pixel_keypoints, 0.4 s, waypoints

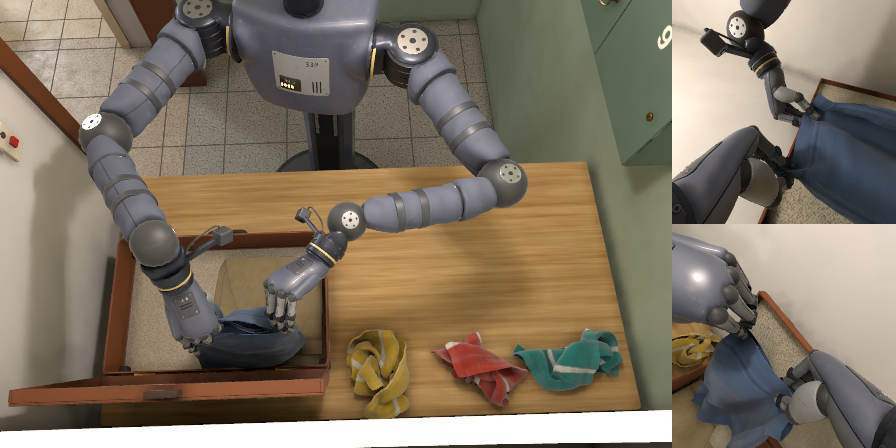R -225 183 959, 2 35 94, 38 86 -33, 0, tips 17 42 123, 22 55 127, 3 50 127, -13 47 122, -28 87 110. L -107 177 945, -21 92 33, 73 -7 68, 0, tips 14 -36 122, 22 -48 125, 5 -43 123, -12 -46 122, -28 -49 109. Base. Camera 1402, -2 -35 -94

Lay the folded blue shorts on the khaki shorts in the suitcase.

R380567576t504537476i497471485m502485490r500501500l500501500 L462516558457591574449595576t507465480i496524486m500509495r500500500l500500500 B500500500
